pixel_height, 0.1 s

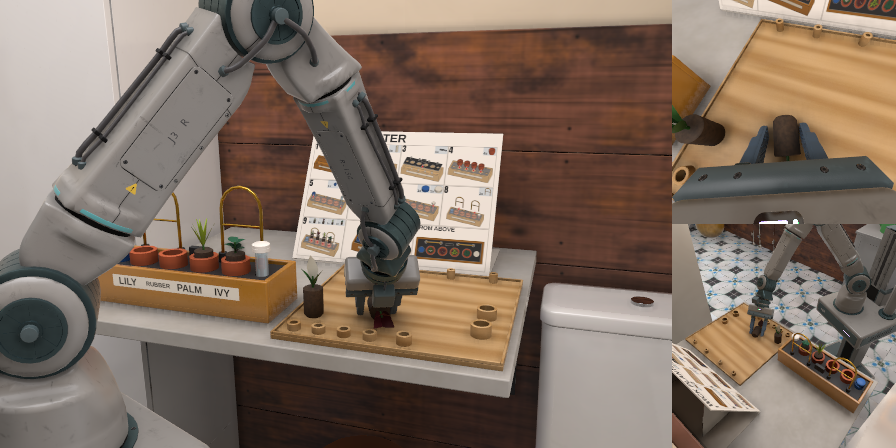R 59 403 990, -4 77 63, 100 1 5, 44. Camera 427, -1 25 97, 100 2 0

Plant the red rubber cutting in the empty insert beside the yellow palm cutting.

R376305024501500501460
